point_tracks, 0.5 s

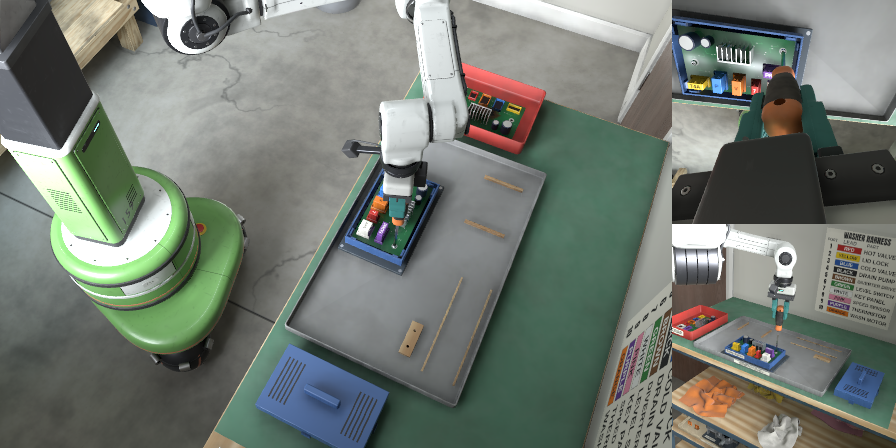R 116 -40 1168, 5 51 86, -14 85 -50, 31. Base. Camera 1187, -1 -51 -86
0: (399.5, 163.2, 1.065)
1: (398.6, 190.1, 1.181)
2: (396.0, 213.1, 1.155)
base: (0.000, 0.000, 0.000)

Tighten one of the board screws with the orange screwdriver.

0: (402.6, 159.9, 1.074)
1: (403.2, 198.7, 1.176)
2: (393.3, 201.9, 1.173)
